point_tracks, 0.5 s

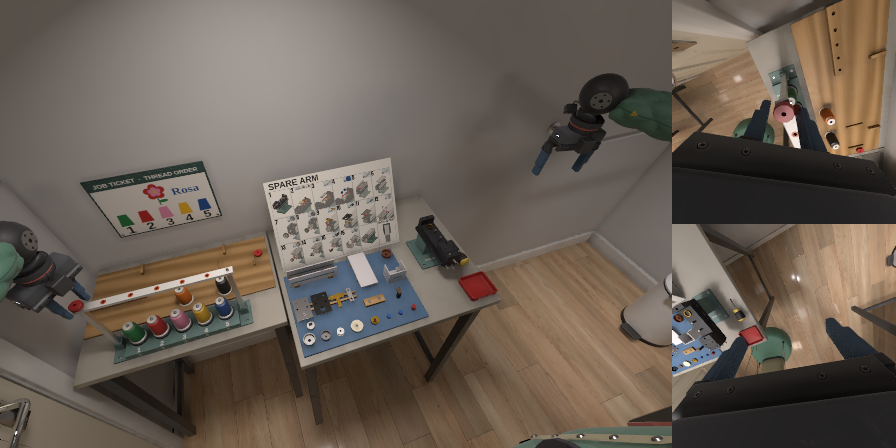R 613 -154 879, 0 69 73, 99 -10 9, 110. L -587 182 712, 1 69 72, 26 -70 67, 37. Base. Camera 1722, 0 -69 -73
0: (580.3, 128.1, 0.792)
1: (534.2, 169.2, 0.873)
2: (577.8, 165.4, 0.884)
10: (37.0, 273.2, 0.625)
11: (83.8, 293.2, 0.731)
12: (63.1, 315.4, 0.693)
base: (0.000, 0.000, 0.000)

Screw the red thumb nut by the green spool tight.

0: (580.4, 128.1, 0.792)
1: (534.2, 169.2, 0.873)
2: (577.8, 165.4, 0.885)
10: (37.1, 273.1, 0.625)
11: (74.0, 299.6, 0.719)
12: (73.5, 308.1, 0.705)
